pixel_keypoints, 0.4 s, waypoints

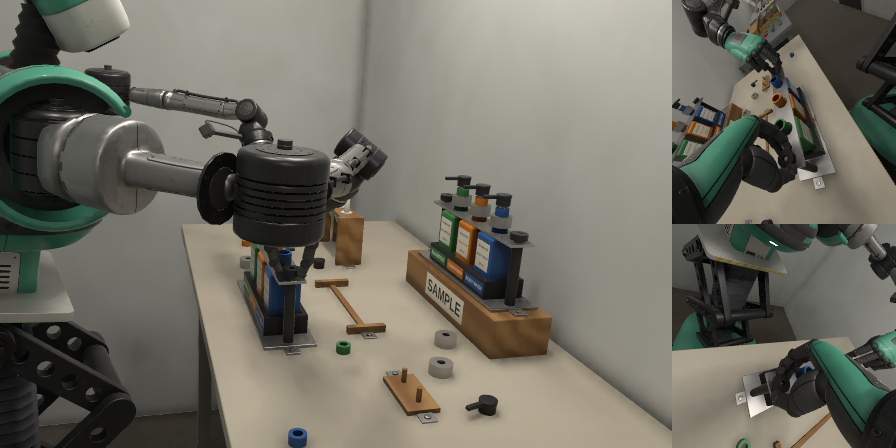R -72 70 1062, -5 96 26, -88 -16 44, 22, tips 15 27 124, 23 63 125, 6 65 125, -9 40 58, -21 39 53. L -149 -6 1316, -7 96 28, -48 -28 83, 21, tips 17 -30 124, 23 -65 125, 6 -66 125, -10 -40 60, -21 -40 54. Base. Camera 1293, 6 -96 -27

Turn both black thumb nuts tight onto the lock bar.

R458455499457567496454559503t501510498i499496499m500495499r499502498l500501499 L428405500429492496422497504t498487496i500505499m500507497r500498496l500499497 B500500500
